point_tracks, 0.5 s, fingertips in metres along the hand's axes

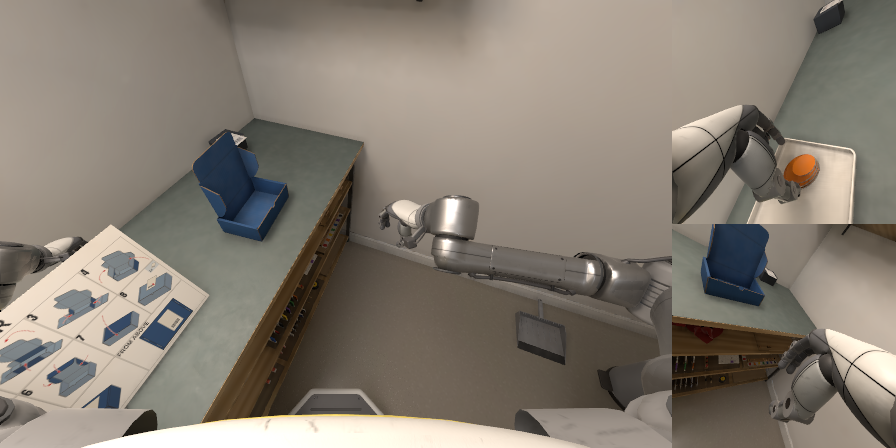R 156 28 690, -4 57 82, -43 -75 50, 51, tips 13 17 134, 25 84 135, 7 85 135, -11 43 71. L -705 121 722, 0 63 78, 39 72 -58, 41, tips 12 -11 134, 16 -90 136, 7 -47 80, -10 -44 71. Base. Head 0 50. Camera 701, 0 -64 -77
0: (402.4, 206.0, 0.591)
1: (398.1, 243.0, 0.672)
2: (384.1, 223.3, 0.707)
3 thumb: (0.013, 0.017, 0.134)
4 index: (0.025, 0.084, 0.135)
5 middle: (0.007, 0.085, 0.135)
6 ring: (-0.011, 0.043, 0.071)
10: (57.4, 241.0, 0.629)
11: (91.3, 273.3, 0.704)
12: (95.0, 256.1, 0.740)
13 thumb: (0.012, -0.011, 0.134)
14 index: (0.016, -0.090, 0.136)
15 middle: (0.007, -0.047, 0.080)
16 ring: (-0.010, -0.044, 0.071)
base: (0.000, 0.000, 0.000)
head: (0.000, 0.880)

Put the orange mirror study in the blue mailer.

0: (402.4, 205.9, 0.592)
1: (398.1, 242.9, 0.673)
2: (384.1, 223.1, 0.708)
10: (62.1, 244.3, 0.639)
11: (95.0, 275.8, 0.715)
12: (98.4, 258.7, 0.751)
14 index: (0.016, -0.091, 0.135)
15 middle: (0.006, -0.047, 0.081)
